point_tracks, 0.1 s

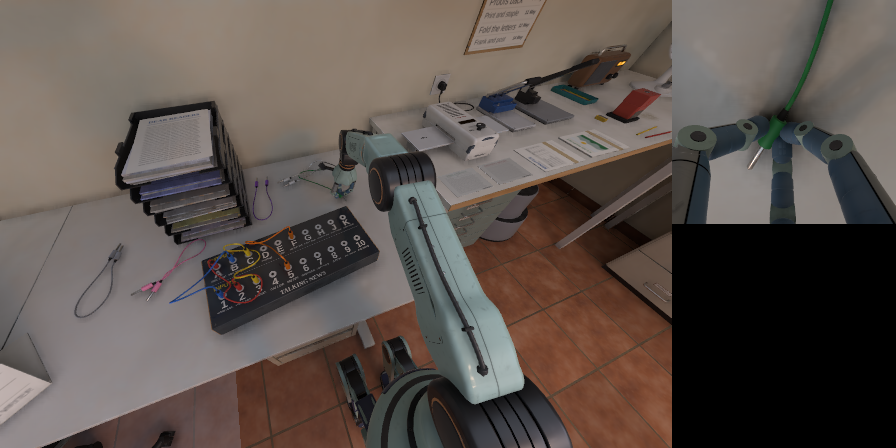R 20 -130 926, -12 53 84, 69 -56 45, 6, tips 0 -23 146, 6 1 147, -5 1 146. Base. Camera 1393, 0 -62 -79
0: (344.4, 170.7, 0.825)
1: (337.8, 193.2, 0.920)
2: (342.1, 190.0, 0.932)
3: (0.000, -0.023, 0.146)
4: (0.006, 0.001, 0.147)
5: (-0.005, 0.001, 0.146)
base: (0.000, 0.000, 0.000)

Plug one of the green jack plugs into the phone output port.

0: (348.1, 170.8, 0.812)
1: (340.2, 194.3, 0.905)
2: (346.1, 189.9, 0.921)
3: (0.000, -0.007, 0.139)
4: (-0.018, -0.011, 0.130)
5: (0.017, -0.009, 0.130)
